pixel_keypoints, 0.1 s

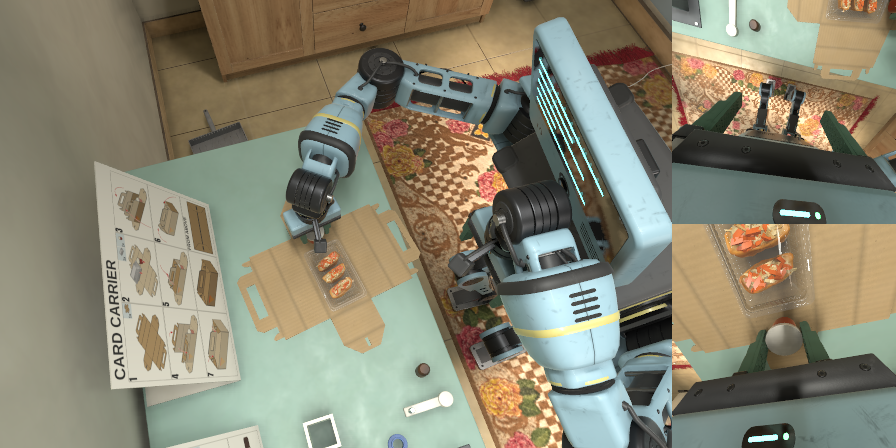R -49 21 1061, 0 40 92, -90 41 -17, 44. L 240 71 766, 0 41 91, -29 -87 39, 110. Base. Camera 1016, 0 -41 -91

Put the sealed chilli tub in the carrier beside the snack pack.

R475481506489506505467522506 L669521501 B500500500
